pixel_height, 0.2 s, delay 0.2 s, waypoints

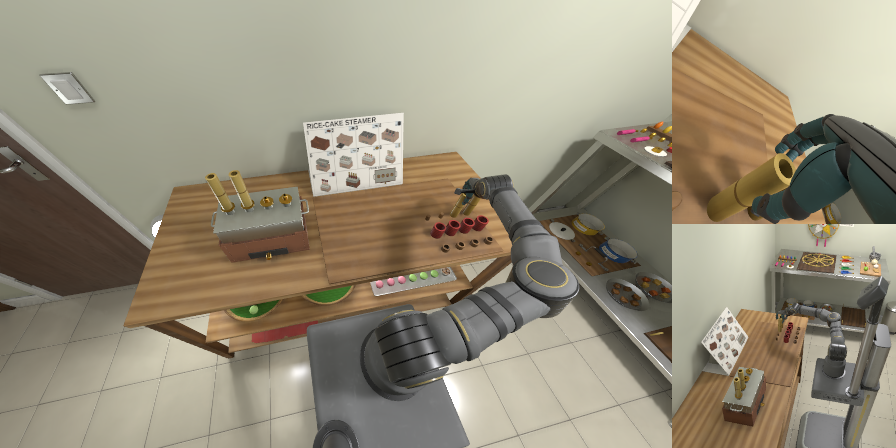R 483 593 600, 6 98 17, 36 -18 92, 47, tips 12 10 105, 20 69 106, 6 69 105. Base. Camera 711, 0 79 62, 100 0 0

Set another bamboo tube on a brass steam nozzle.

R464196114500500500489t500506500i500493500m500494500 B500500500
